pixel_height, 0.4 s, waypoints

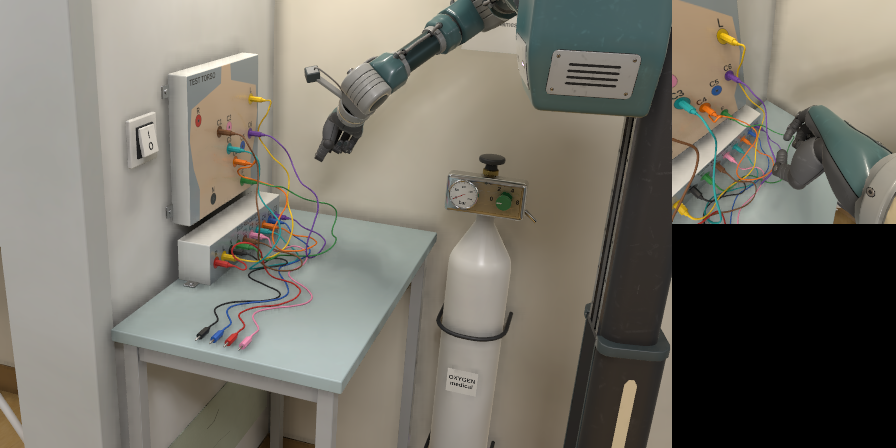R -17 439 1518, -41 91 5, 9 -1 100, 7, tips 18 31 106, 18 63 108, 7 43 74, -10 40 66, -21 39 59. Base. Camera 656, 2 36 93, 100 -4 0

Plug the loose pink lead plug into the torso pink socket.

R319184194499465496503t500497500i500503499m500500500r500500500l499500500 B500500500
